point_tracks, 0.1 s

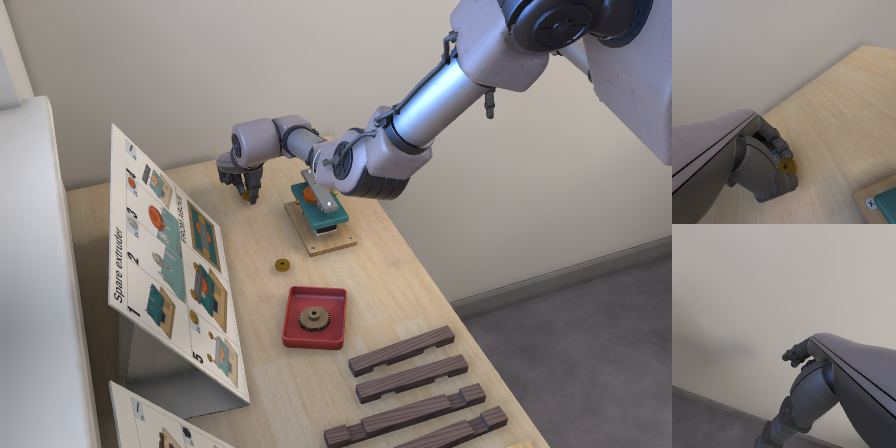R 315 -272 1470, 0 76 65, -20 -64 75, 96, tips 15 -12 123, 26 105 124, 5 106 125, -16 106 122, -40 102 103. L -179 -65 1389, -1 75 66, 45 59 -67, 18, tips 15 -28 124, 22 -61 126, 5 -61 125, -11 -40 60, -27 -38 54. Base. Camera 1720, 0 -76 -65
0: (487.5, 47.3, 1.392)
1: (489.1, 112.0, 1.427)
2: (470.0, 85.5, 1.513)
3: (0.015, -0.012, 0.123)
4: (0.026, 0.105, 0.124)
5: (0.005, 0.106, 0.125)
6: (-0.016, 0.106, 0.122)
7: (-0.040, 0.102, 0.103)
10: (243.7, 143.4, 1.311)
11: (251.7, 197.0, 1.377)
12: (245.0, 186.6, 1.402)
13: (0.015, -0.028, 0.124)
14: (0.022, -0.061, 0.126)
15: (0.005, -0.061, 0.125)
16: (-0.011, -0.040, 0.060)
17: (-0.027, -0.038, 0.054)
base: (0.000, 0.000, 0.000)

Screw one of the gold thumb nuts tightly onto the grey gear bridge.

0: (487.5, 47.3, 1.392)
1: (489.2, 112.0, 1.427)
2: (470.1, 85.5, 1.513)
10: (243.4, 135.2, 1.298)
11: (250.2, 187.6, 1.369)
12: (246.0, 181.3, 1.385)
13: (0.017, -0.051, 0.117)
14: (0.021, -0.048, 0.122)
15: (0.005, -0.053, 0.122)
16: (-0.011, -0.041, 0.057)
17: (-0.027, -0.039, 0.052)
